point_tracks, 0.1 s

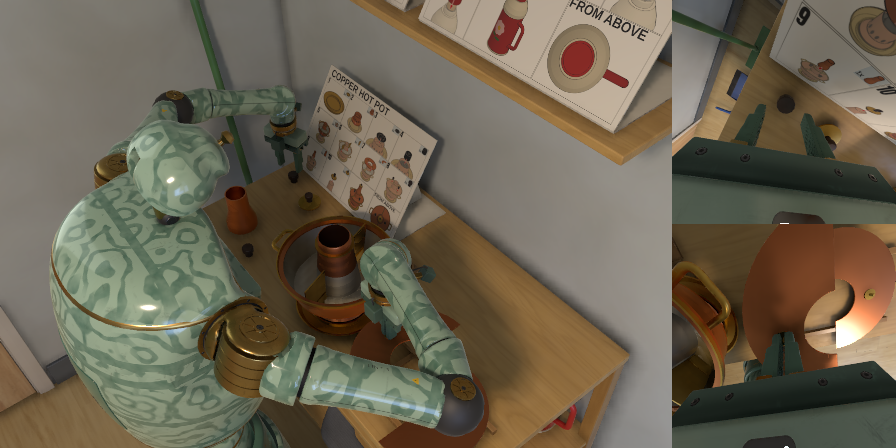R 106 212 1400, 8 69 72, 58 55 -59, 5. L -125 -163 1910, 8 70 71, 82 36 -44, 50. Base. Camera 1309, -7 -69 -72
0: (386.4, 292.4, 1.314)
1: (384.3, 325.6, 1.408)
2: (392.1, 333.5, 1.393)
10: (283.4, 127.9, 1.824)
11: (299.4, 167.1, 1.895)
12: (278.9, 158.8, 1.926)
base: (0.000, 0.000, 0.000)

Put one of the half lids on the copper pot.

0: (377.6, 268.8, 1.295)
1: (376.7, 304.9, 1.387)
2: (383.3, 311.2, 1.375)
10: (283.4, 127.9, 1.825)
11: (299.4, 167.1, 1.895)
12: (278.9, 158.8, 1.926)
